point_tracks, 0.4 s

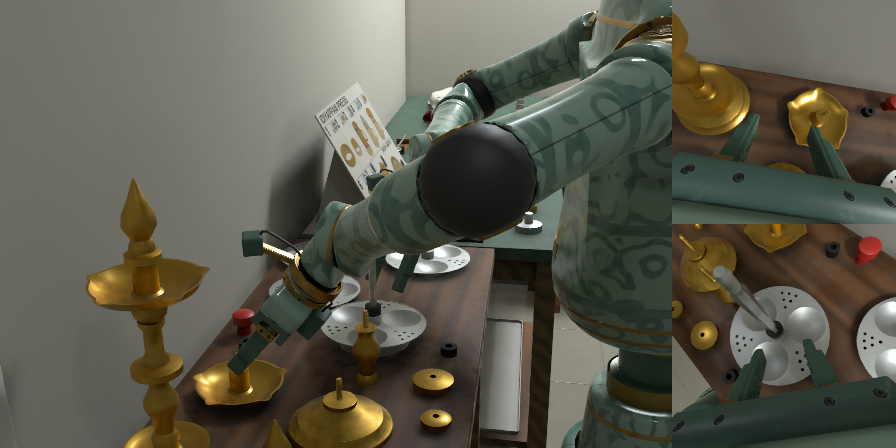R 79 87 1247, -36 93 -6, -69 -22 69, 47. L -108 159 997, -58 68 45, 31 -32 89, 60. Base. Camera 593, -4 -94 -33
0: (411.7, 207.4, 1.254)
1: (400.8, 284.1, 1.223)
2: (369.8, 272.8, 1.270)
10: (303.4, 288.0, 0.944)
11: (262.2, 334.7, 1.033)
12: (236.2, 364.5, 0.961)
base: (0.000, 0.000, 0.000)

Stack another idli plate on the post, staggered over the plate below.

0: (405.2, 193.0, 1.314)
1: (385.1, 265.1, 1.286)
2: (360.6, 249.9, 1.353)
10: (303.4, 288.0, 0.944)
11: (262.2, 334.8, 1.033)
12: (236.2, 364.6, 0.961)
